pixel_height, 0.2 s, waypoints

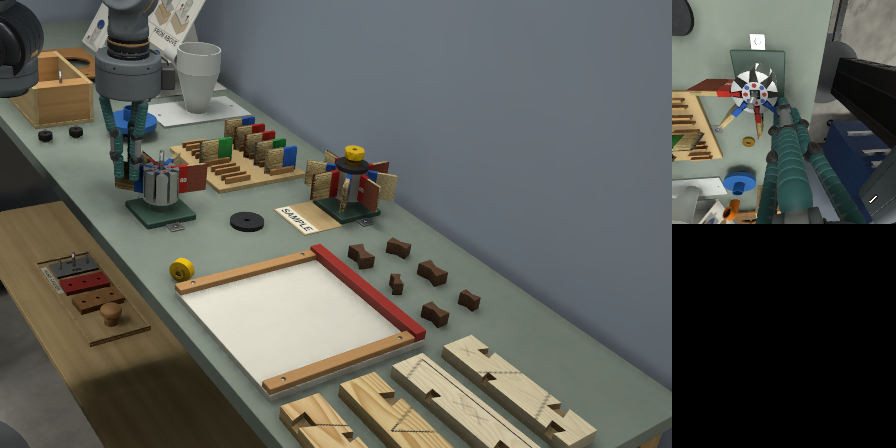R -272 613 1254, 0 100 0, -18 0 -98, 14. Base. Camera 685, 6 47 88, 99 -12 0

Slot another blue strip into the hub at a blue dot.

R128169072500500500515 B500500500
